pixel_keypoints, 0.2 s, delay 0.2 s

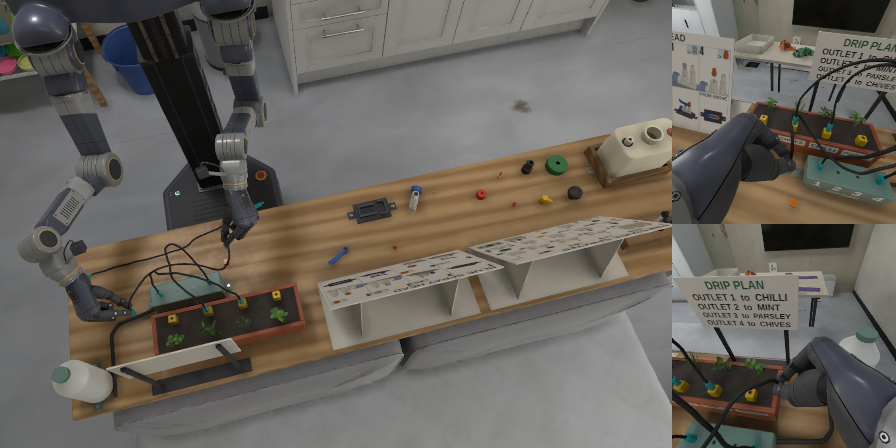R -499 201 1223, 62 28 73, 7 91 -41, 0, tips 15 40 125, 16 55 127, 7 45 63, -10 43 56, -22 42 51. L -279 39 1315, -46 72 52, -69 -66 29, 0, tips 16 -40 126, 18 -55 127, 7 -45 63, -10 -42 56, -22 -42 51. Base. Camera 2206, 1 -42 -91

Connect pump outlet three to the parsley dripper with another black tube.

R275615520322622518321634518t501514495i503485495m500500500r500500500l501499500 L408469500388517500393525500t499487496i501516495m500500500r500500500l500500500 B500500500
